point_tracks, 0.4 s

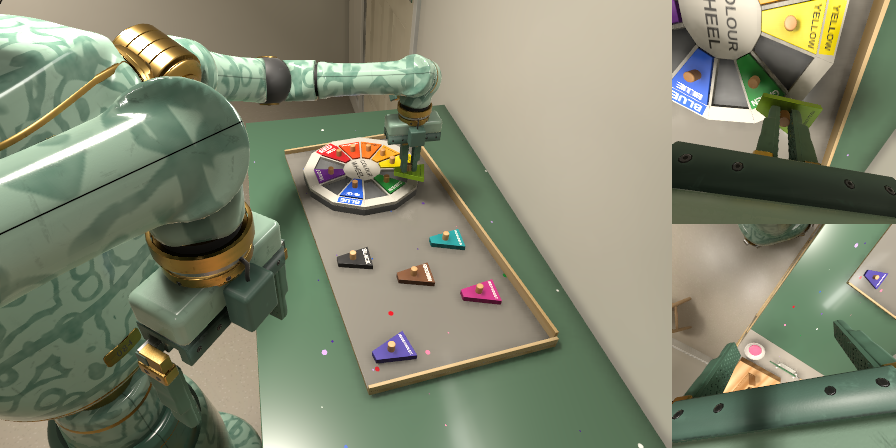R -87 111 433, 2 74 67, 51 -58 63, 110. L 161 -130 1119, 1 74 67, 99 -10 9, 11. Base. Camera 749, -1 -74 -67
0: (207.2, 254.4, 0.353)
1: (180.0, 414.9, 0.392)
2: (277.2, 300.8, 0.474)
10: (412.6, 116.6, 1.038)
11: (414.6, 163.7, 1.120)
12: (400.8, 165.0, 1.117)
base: (0.000, 0.000, 0.000)

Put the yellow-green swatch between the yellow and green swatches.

0: (206.4, 254.5, 0.353)
1: (179.7, 415.1, 0.392)
2: (277.0, 300.9, 0.474)
10: (398.8, 112.5, 1.082)
11: (399.1, 158.7, 1.162)
12: (390.4, 158.8, 1.162)
